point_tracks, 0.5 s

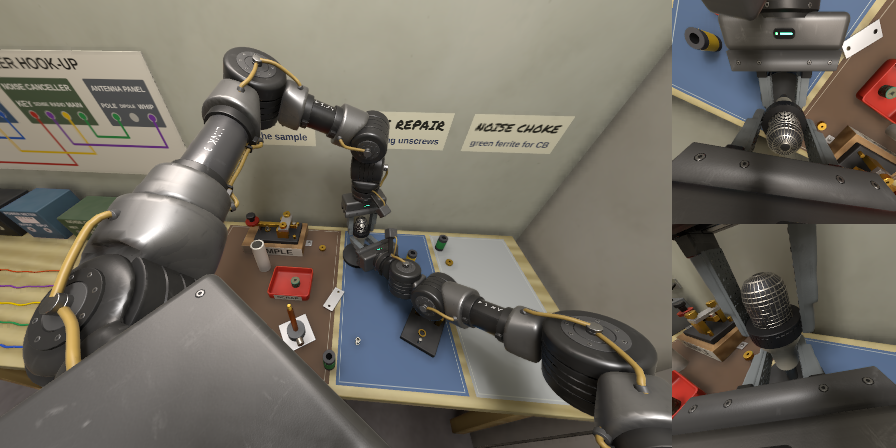R 72 45 727, -44 -41 80, 89 -31 33, 33. L 73 13 694, 0 72 69, -97 16 -17, 54. Base. Head 39 44. Camera 619, 0 -72 -69
0: (381.3, 258.0, 0.631)
1: (350.9, 240.3, 0.718)
2: (365.5, 234.6, 0.735)
10: (363.3, 194.9, 0.611)
11: (347.7, 229.5, 0.688)
12: (371.5, 225.4, 0.701)
base: (0.000, 0.000, 0.000)
head: (0.687, 0.765)

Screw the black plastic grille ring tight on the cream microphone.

0: (381.4, 257.7, 0.631)
1: (355.6, 238.4, 0.724)
2: (361.1, 236.2, 0.730)
10: (363.1, 195.4, 0.610)
11: (352.3, 222.2, 0.711)
12: (367.6, 233.9, 0.676)
